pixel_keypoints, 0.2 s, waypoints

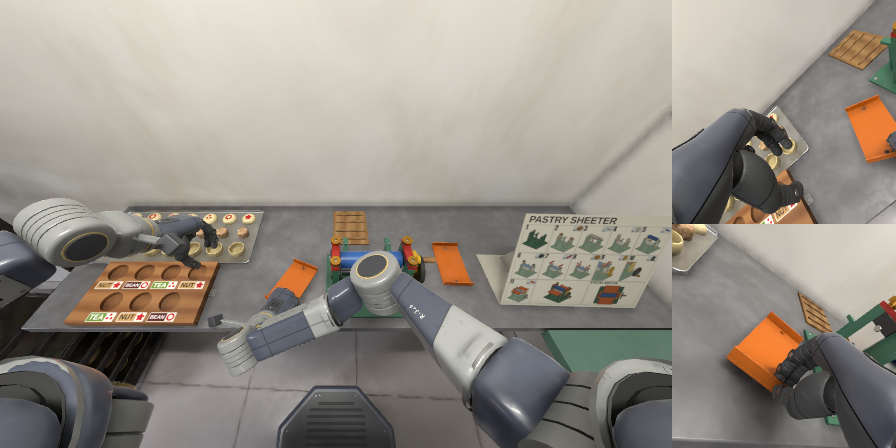R -154 248 671, 6 49 87, 29 -84 46, 0, tips 16 44 123, 23 56 125, 6 53 125, -10 40 59, -21 40 53. L -303 67 510, 0 67 75, -18 73 -65, 40, tips 15 -19 125, 24 -75 126, 6 -75 125, -10 -40 66, -21 -39 60. Base. Head 0 48. Camera 1528, 0 -67 -75

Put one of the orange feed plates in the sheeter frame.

R432615465445626481448611481t508546462i495473484m497472479r500501498l500501498 L339488500t500500500i500500500m500500500r500500499l500500499 B500500500
